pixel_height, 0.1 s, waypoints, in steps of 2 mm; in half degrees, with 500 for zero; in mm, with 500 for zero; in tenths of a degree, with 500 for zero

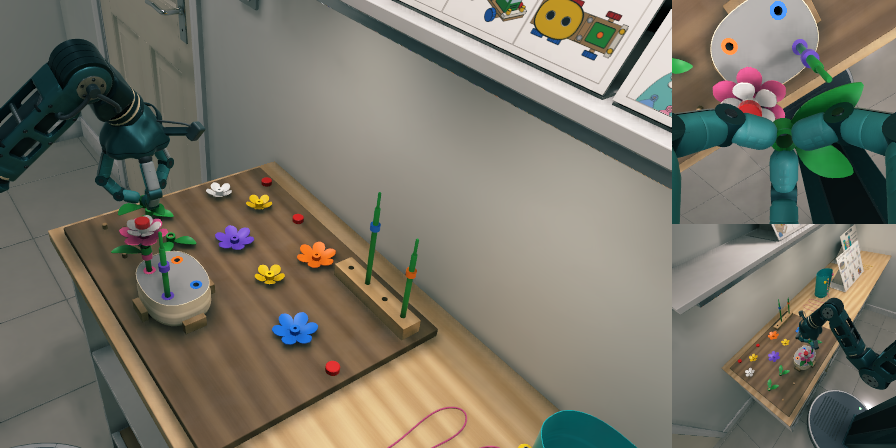R -258 593 808, 6 99 -9, -45 -5 -89, 12, tips 0 -14 136, 13 7 135, -13 7 136. Base. Camera 1634, 4 61 80, 100 -7 0

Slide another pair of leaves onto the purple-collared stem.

R153208525498508497488t500506496i491495493m510494493 B500500500
